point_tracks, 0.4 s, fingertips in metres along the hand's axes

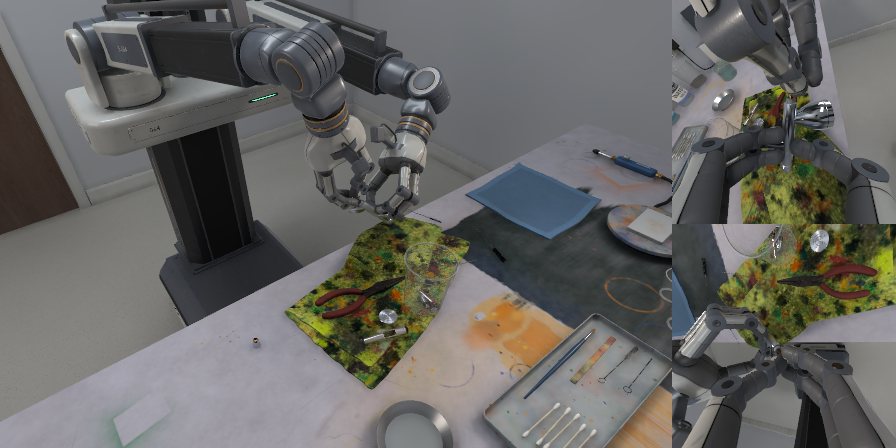R 24 -48 693, 23 59 77, -81 56 -18, 0, tips 0 -5 145, 12 6 147, -12 4 146. L 73 -13 724, -38 91 -16, -56 -9 82, 4, tips 0 14 130, 12 -7 131, -12 -7 131. Camera 543, -3 -78 -62
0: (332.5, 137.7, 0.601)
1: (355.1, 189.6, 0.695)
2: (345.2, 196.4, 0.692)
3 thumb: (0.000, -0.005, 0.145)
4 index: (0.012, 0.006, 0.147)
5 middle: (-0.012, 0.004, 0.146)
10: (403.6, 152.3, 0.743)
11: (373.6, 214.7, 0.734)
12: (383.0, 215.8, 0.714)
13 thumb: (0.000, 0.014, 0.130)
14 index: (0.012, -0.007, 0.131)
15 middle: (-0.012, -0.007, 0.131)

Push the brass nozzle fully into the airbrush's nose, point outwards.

0: (332.6, 137.6, 0.601)
1: (355.3, 189.5, 0.696)
2: (345.1, 196.4, 0.692)
3 thumb: (0.000, -0.002, 0.143)
4 index: (0.012, 0.001, 0.145)
5 middle: (-0.012, 0.001, 0.146)
10: (403.3, 152.0, 0.743)
11: (374.2, 214.4, 0.732)
12: (381.9, 215.3, 0.716)
13 thumb: (0.000, -0.004, 0.118)
14 index: (0.012, 0.012, 0.114)
15 middle: (-0.012, 0.009, 0.121)
